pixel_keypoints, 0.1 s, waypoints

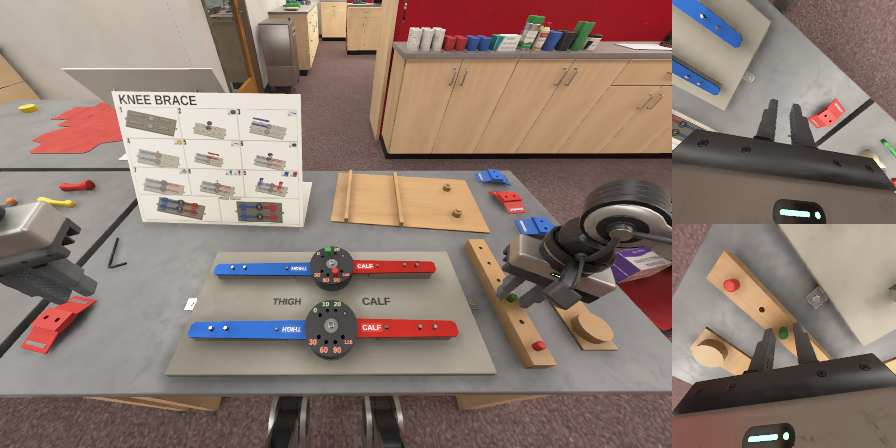R 323 130 405, 0 68 73, -87 -36 33, 26. L -350 87 297, 0 68 73, -92 29 -26, 18. Base. Head 0 47. Camera 427, 0 -68 -73

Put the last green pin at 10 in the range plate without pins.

R725548500683609509670601488 L135506506220604503254588503 B500500500 E499498
